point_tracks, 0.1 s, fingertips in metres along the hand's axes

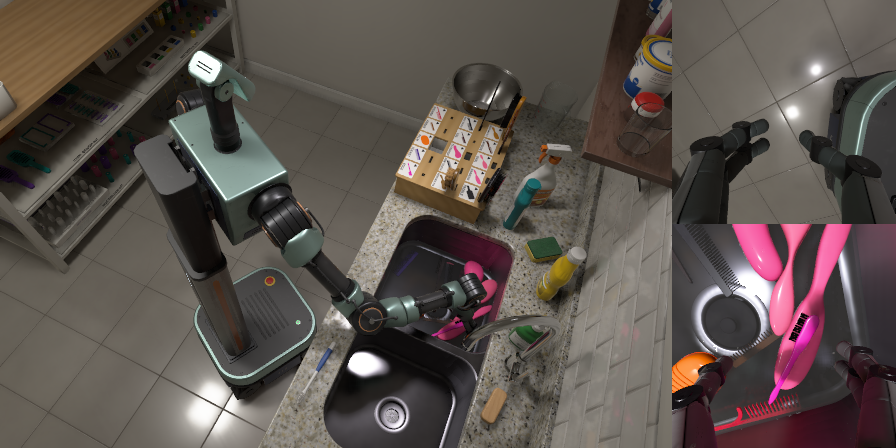R 371 314 1522, -3 56 83, 75 56 -35, 114, tips 0 -66 146, 12 65 147, -12 65 147. L -440 29 2124, -5 41 91, 54 78 -32, 32, tips 0 25 145, 12 -24 147, -12 -23 146. Base. Camera 2193, 4 -55 -84
0: (459.7, 305.2, 1.423)
1: (433.3, 307.9, 1.546)
2: (468.3, 334.1, 1.499)
3 thumb: (0.000, -0.066, 0.146)
4 index: (0.012, 0.065, 0.147)
5 middle: (-0.012, 0.065, 0.147)
10: (233.2, 218.0, 2.015)
11: (239.8, 233.9, 2.116)
12: (234.2, 224.9, 2.133)
13 thumb: (0.000, 0.025, 0.145)
14 index: (0.012, -0.024, 0.147)
15 middle: (-0.012, -0.023, 0.146)
base: (0.000, 0.000, 0.000)

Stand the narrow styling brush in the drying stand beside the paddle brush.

0: (469.9, 299.0, 1.409)
1: (449.8, 304.7, 1.532)
2: (474.2, 331.2, 1.474)
3 thumb: (0.000, -0.055, 0.146)
4 index: (0.012, 0.054, 0.147)
5 middle: (-0.012, 0.053, 0.147)
10: (233.2, 218.0, 2.015)
11: (239.8, 234.0, 2.116)
12: (234.2, 224.9, 2.133)
15 middle: (-0.012, -0.024, 0.146)
